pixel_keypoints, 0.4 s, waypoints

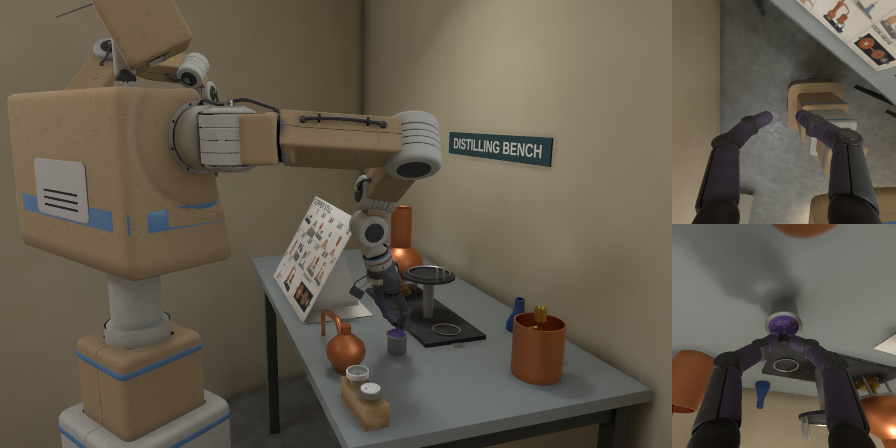R 133 214 1140, 29 88 39, -56 -17 81, 8, tips 0 -13 145, 0 12 146. L -369 -130 1476, 1 98 21, 79 12 -61, 26, tips 0 22 146, 0 -21 147. Base. Camera 525, -1 -98 -21

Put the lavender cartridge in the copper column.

R546518502561590505556587499t500508496i500488495 L368367500375432501366430498t500500500i500501500 B499500499
